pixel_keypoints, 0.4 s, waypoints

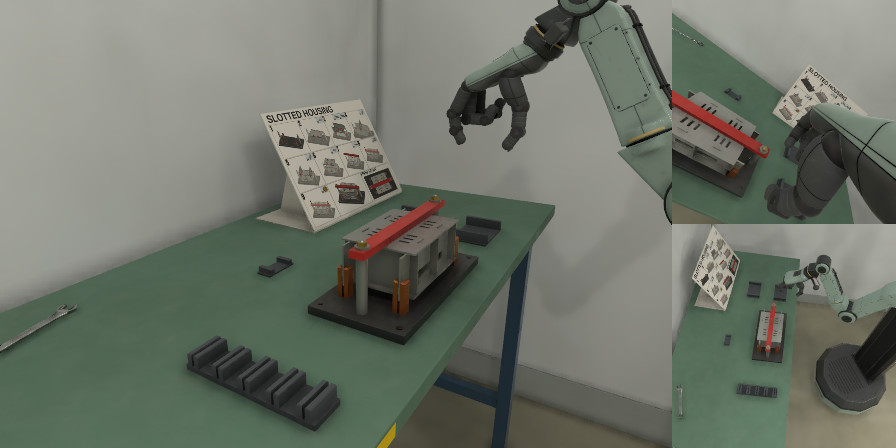R 259 -147 839, -1 94 35, -79 -22 57, 43, tips 20 14 144, 19 99 145, 8 53 89, -13 48 80. Base. Camera 390, -2 -94 -33

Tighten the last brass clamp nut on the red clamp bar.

done
